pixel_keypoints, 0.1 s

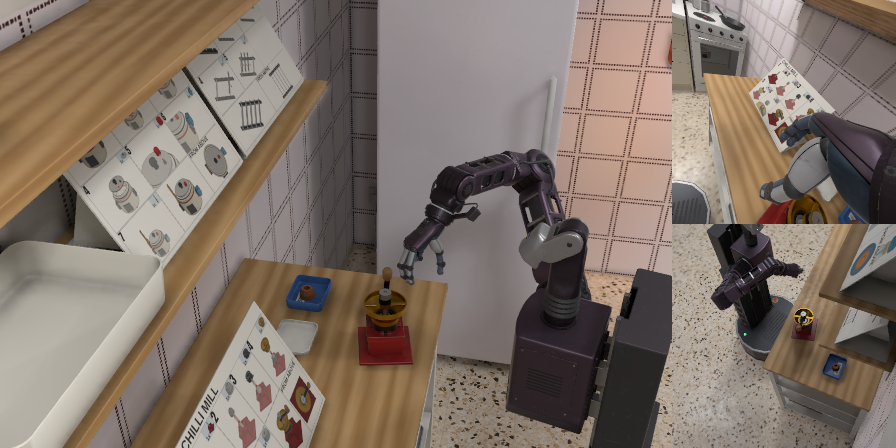R 188 107 1624, 12 94 32, -92 23 -33, 60, tips 12 3 104, 20 76 105, 5 76 105, -8 34 55, -18 33 50. Base. Camera 1281, -3 -85 -53

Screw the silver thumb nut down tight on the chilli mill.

done
